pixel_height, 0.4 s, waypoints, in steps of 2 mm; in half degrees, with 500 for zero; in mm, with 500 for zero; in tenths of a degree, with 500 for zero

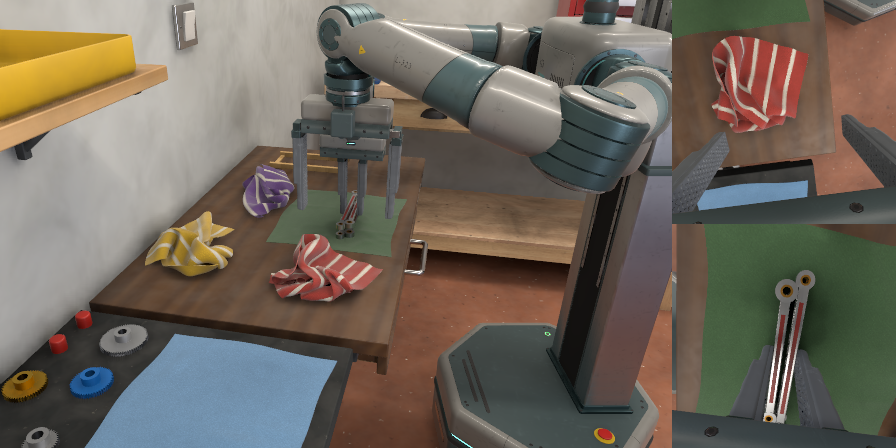R 37 493 1067, 0 100 0, -98 0 20, 24. L 17 357 784, -1 100 0, 98 1 -21, 128. Base. Camera 1333, 0 45 89, 100 -1 0

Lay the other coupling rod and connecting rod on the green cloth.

R351208418500500501488 L344203488501499500500
